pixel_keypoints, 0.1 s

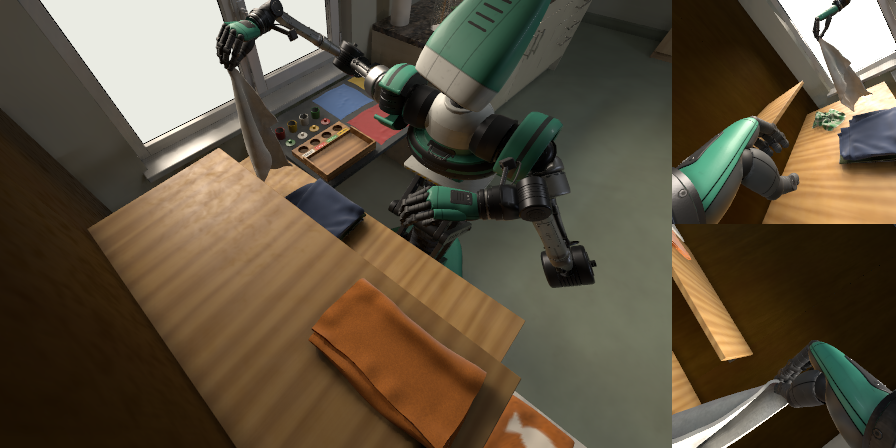R -301 -453 867, -52 81 27, -15 22 -96, 0, tips 16 41 125, 22 52 126, 6 50 126, -12 47 122, -28 49 109. L 181 -15 678, -42 44 80, 88 42 23, 41, tips 15 -19 124, 21 -75 125, 4 -75 125, -13 -76 122, -28 -78 109. Base. Camera 949, -6 -58 -81

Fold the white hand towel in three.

R414192472395256467392253466t506545472i497473486m499488493r500500500l500500500 L618446500589496499569481501t500501500i500500500m500500500r500500500l500500500 B500500500
